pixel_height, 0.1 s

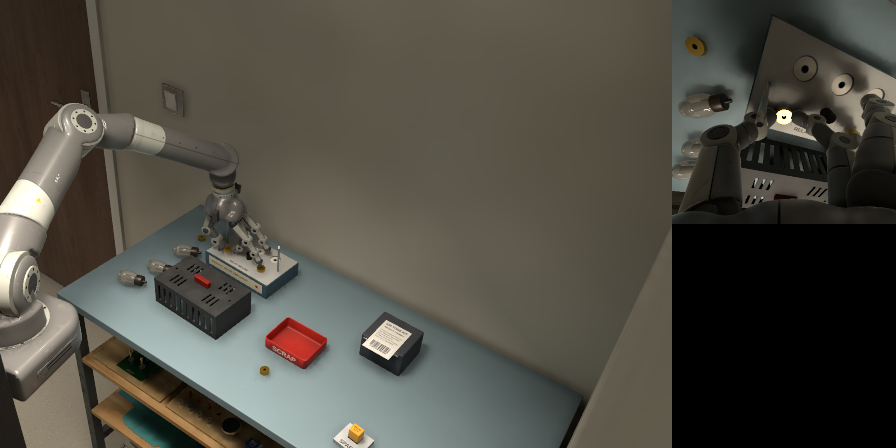R -196 1196 1528, 6 100 -2, 95 -7 -30, 19, tips 0 -22 175, 30 105 171, 0 20 177, -30 106 171. Base. Camera 1272, 5 58 81, 100 -9 0

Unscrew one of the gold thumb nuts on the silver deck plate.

R227244076500445500484t500508498i500492504m500489496r500492504 B500500500
